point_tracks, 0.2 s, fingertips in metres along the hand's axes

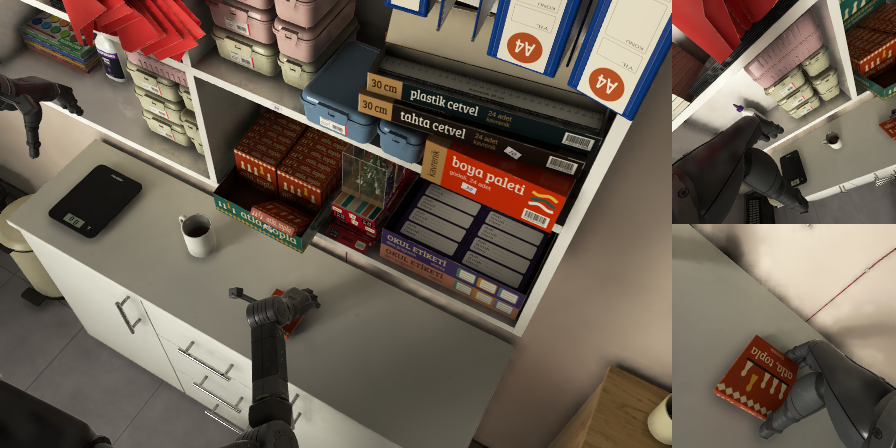R -109 230 1629, -1 59 81, 51 -69 51, 96, tips 15 -13 123, 21 103 125, 4 105 125, -13 100 122, -28 99 105. L -507 -170 1188, 0 59 81, -42 73 -54, 96, tips 15 12 123, 21 -106 124, 4 -106 125, -13 -107 122, -28 -104 102. Camera 1470, 0 -59 -81
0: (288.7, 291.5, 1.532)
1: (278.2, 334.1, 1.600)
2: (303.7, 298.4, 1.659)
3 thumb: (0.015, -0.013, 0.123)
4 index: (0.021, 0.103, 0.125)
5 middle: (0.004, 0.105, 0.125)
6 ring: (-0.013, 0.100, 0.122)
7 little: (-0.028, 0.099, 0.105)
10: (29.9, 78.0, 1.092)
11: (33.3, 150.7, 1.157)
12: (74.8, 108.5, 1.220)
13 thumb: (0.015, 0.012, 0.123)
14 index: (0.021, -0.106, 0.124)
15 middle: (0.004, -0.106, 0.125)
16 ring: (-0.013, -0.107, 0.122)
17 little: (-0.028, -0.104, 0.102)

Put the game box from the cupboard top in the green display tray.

0: (288.4, 289.9, 1.526)
1: (279.0, 331.3, 1.596)
2: (302.7, 298.1, 1.650)
3 thumb: (0.016, -0.007, 0.125)
4 index: (0.021, 0.099, 0.126)
6 ring: (-0.013, 0.101, 0.121)
10: (29.8, 78.1, 1.092)
11: (33.3, 150.7, 1.157)
12: (74.7, 108.5, 1.220)
